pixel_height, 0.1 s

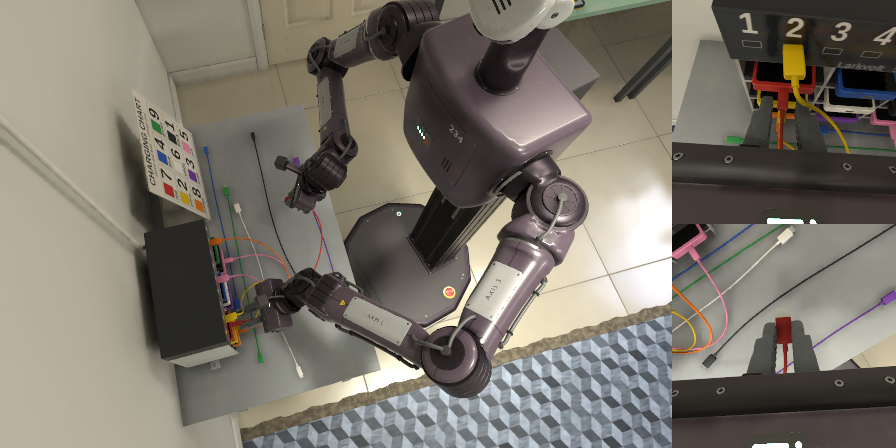R -71 1079 491, -41 91 9, 21 0 98, 14. L -172 1105 195, -74 64 -21, -26 1 96, 21. Base. Camera 1255, 3 93 37, 100 -4 0

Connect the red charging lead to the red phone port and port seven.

R289203190500489501486 L258314161 B500500500
